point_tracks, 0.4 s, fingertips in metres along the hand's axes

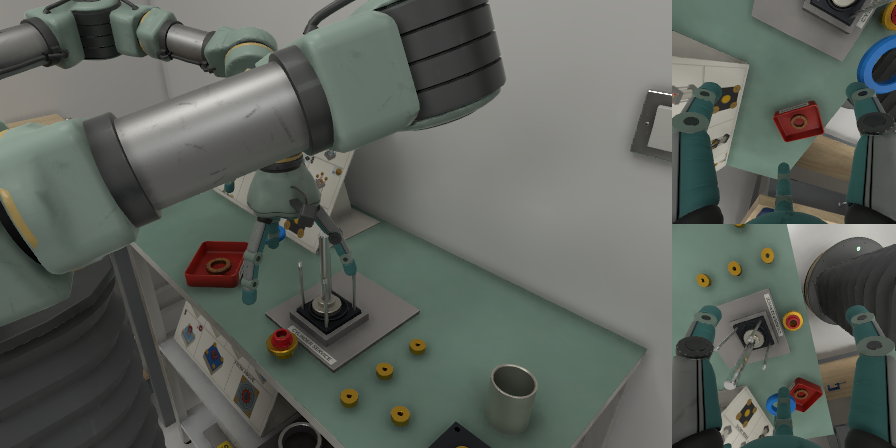R -63 58 688, 5 89 45, -99 0 11, 142, tips 0 -83 147, 71 41 147, -72 41 147. L -122 -52 877, 2 83 56, 8 56 -83, 142, tips 0 82 147, 71 -41 146, -71 -41 147. Base. Camera 566, -3 -86 -50
0: (281.4, 185.1, 0.634)
1: (347.7, 265.2, 0.679)
2: (233.7, 264.0, 0.697)
3 thumb: (0.000, -0.083, 0.147)
4 index: (0.071, 0.041, 0.147)
5 middle: (-0.072, 0.041, 0.147)
10: (259.2, 131.2, 0.809)
11: (264.5, 219.1, 0.810)
12: (267.9, 172.6, 0.944)
13 thumb: (0.000, 0.082, 0.147)
14 index: (0.071, -0.041, 0.146)
15 middle: (-0.071, -0.041, 0.147)
base: (0.000, 0.000, 0.000)

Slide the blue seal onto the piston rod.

0: (328.1, 163.8, 0.621)
1: (391.8, 238.4, 0.685)
2: (275.4, 253.9, 0.668)
3 thumb: (0.000, -0.082, 0.147)
5 middle: (-0.081, 0.046, 0.141)
10: (265.6, 119.6, 0.778)
11: (282.8, 209.7, 0.781)
12: (261.2, 165.5, 0.908)
13 thumb: (0.000, 0.088, 0.144)
